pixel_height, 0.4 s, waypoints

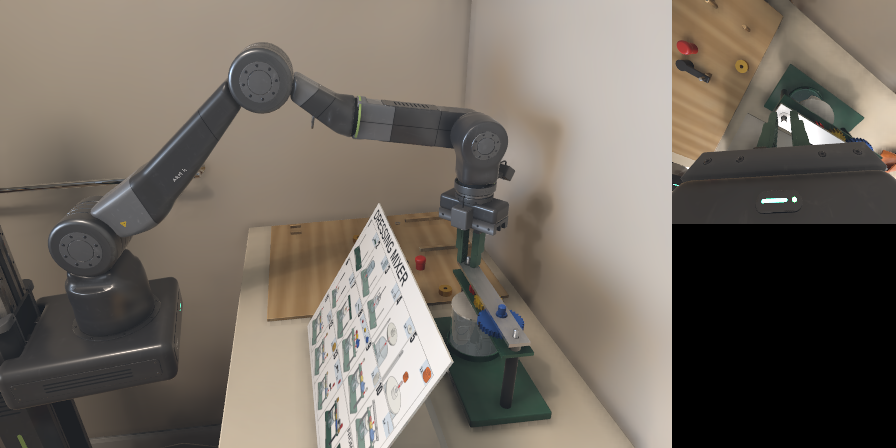R 222 469 781, 0 100 0, 69 0 -72, 17. Base. Camera 632, -2 44 90, 100 5 0

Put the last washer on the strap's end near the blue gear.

R468254170500500500509 B500500500
